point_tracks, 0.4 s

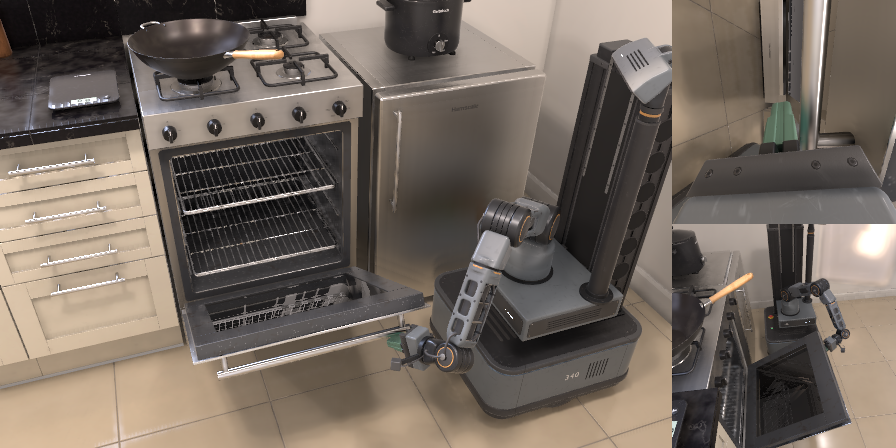R 151 299 1629, -67 -8 74, -26 -91 -33, 0. Camera 1584, -1 -82 -57
0: (430.7, 350.4, 1.540)
1: (395.1, 343.2, 1.633)
2: (393.3, 336.6, 1.626)

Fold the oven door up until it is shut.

0: (419.5, 306.2, 1.521)
1: (388.1, 302.3, 1.622)
2: (386.0, 295.3, 1.616)
